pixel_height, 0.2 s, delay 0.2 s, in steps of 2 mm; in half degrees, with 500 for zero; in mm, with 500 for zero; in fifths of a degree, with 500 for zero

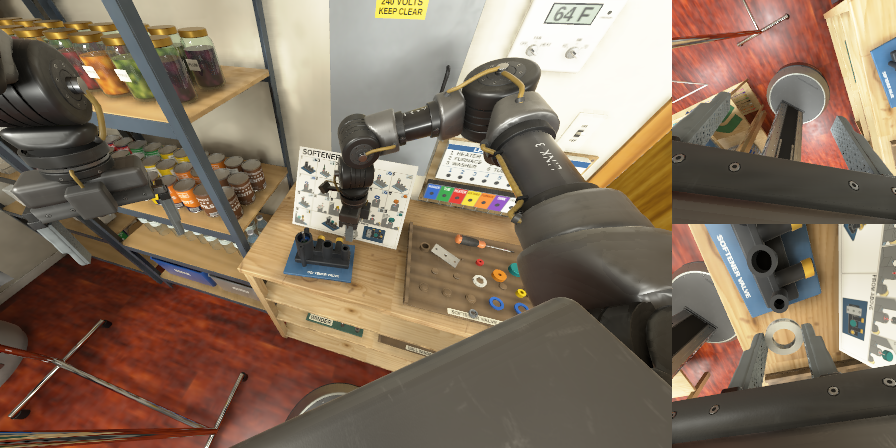R 45 505 425, 1 100 0, 27 0 96, 38. L -316 277 216, -7 99 -13, 82 13 56, 110. Head -20 48. Camera 1521, 0 74 67, 100 0 0

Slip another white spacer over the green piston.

R321227508500490500495 L133239622
